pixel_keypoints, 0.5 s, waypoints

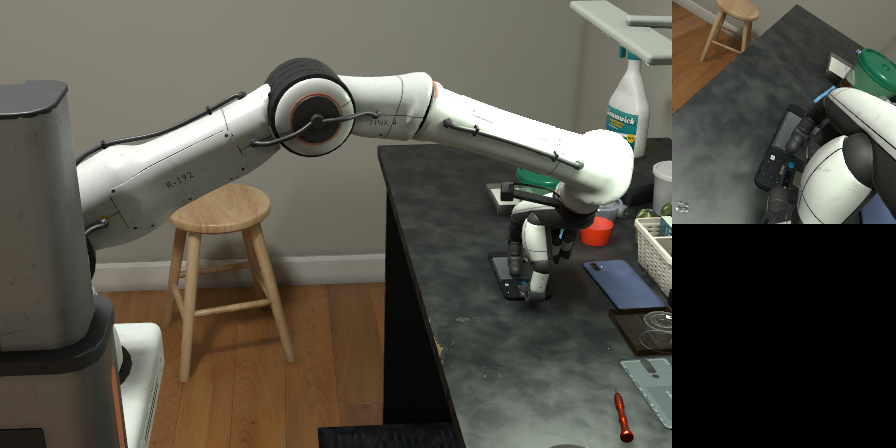R 290 100 1460, -13 91 40, -5 -41 91, 31, tips 23 30 155, 23 102 158, 9 63 91, -14 60 82, -32 59 74. Camera 1464, -1 -91 -42

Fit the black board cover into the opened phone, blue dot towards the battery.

R700449468686568470680547468t500500501i500500499m500499512r499498509l502497508
